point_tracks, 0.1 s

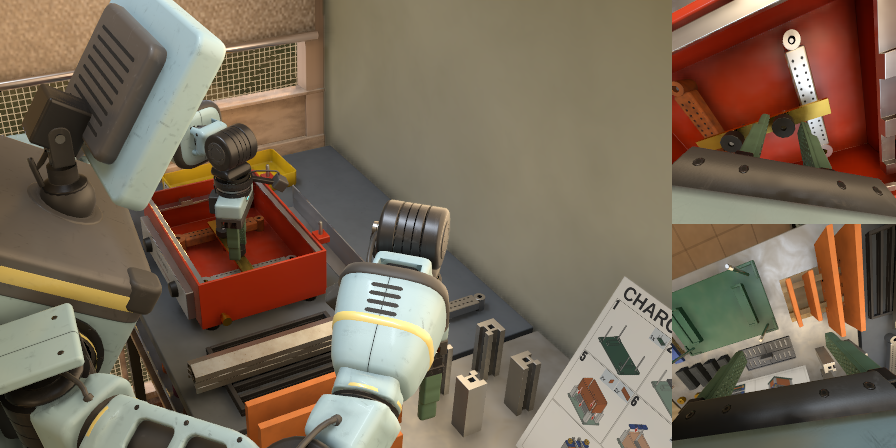R 85 188 1029, 0 85 53, -37 -49 79, 110. L -186 42 1575, -1 85 53, -11 52 -85, 41. Base. Camera 943, 0 -85 -53
0: (408.6, 297.5, 0.966)
1: (427.9, 410.7, 0.978)
2: (381.8, 343.8, 1.081)
10: (233.0, 189.9, 1.512)
11: (233.3, 254.2, 1.550)
12: (240.0, 236.7, 1.601)
base: (0.000, 0.000, 0.000)

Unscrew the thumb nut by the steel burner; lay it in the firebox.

0: (408.6, 297.6, 0.966)
1: (427.9, 410.8, 0.978)
2: (381.9, 343.8, 1.081)
10: (233.0, 189.9, 1.512)
11: (233.0, 254.1, 1.550)
12: (240.4, 236.6, 1.601)
